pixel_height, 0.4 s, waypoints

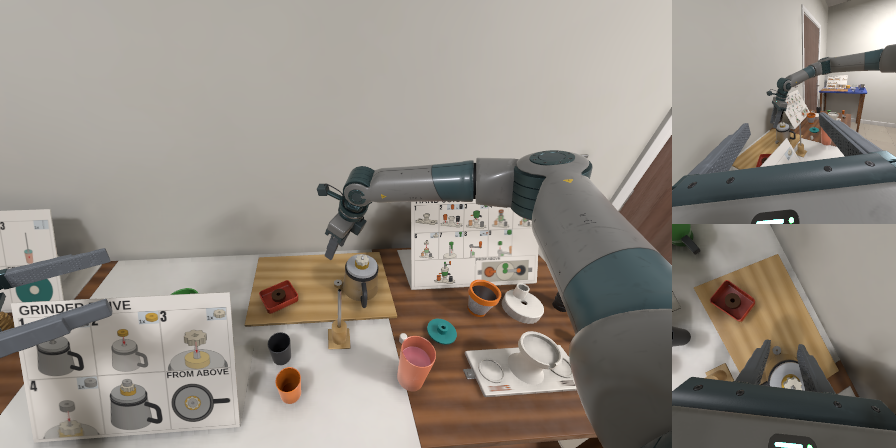R -2 559 637, -23 94 26, 53 -10 84, 50. L -354 326 298, 82 9 56, 57 -7 -82, 128. Base. Camera 727, 0 59 80, 100 0 0

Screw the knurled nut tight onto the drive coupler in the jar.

R334271071478452469500 L098280401500500500500 B500500500
